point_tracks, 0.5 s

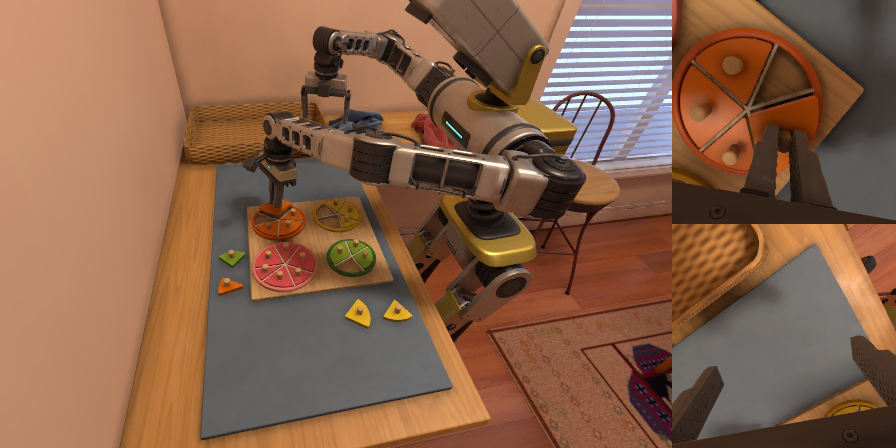R -32 -318 1078, -5 75 66, 99 14 -9, 110. L -159 -61 956, -14 79 60, -58 -55 60, 11. Base. Camera 1497, 4 -75 -66
0: (325.4, 74.7, 0.999)
1: (302.9, 113.4, 1.084)
2: (345.9, 118.3, 1.073)
10: (276.8, 159.1, 0.885)
11: (271.8, 196.8, 0.966)
12: (277.5, 202.9, 0.947)
base: (0.000, 0.000, 0.000)

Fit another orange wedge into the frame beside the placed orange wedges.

0: (325.4, 74.7, 1.000)
1: (302.9, 113.4, 1.084)
2: (345.9, 118.3, 1.073)
10: (277.0, 161.4, 0.888)
11: (272.9, 199.8, 0.966)
12: (276.6, 203.8, 0.954)
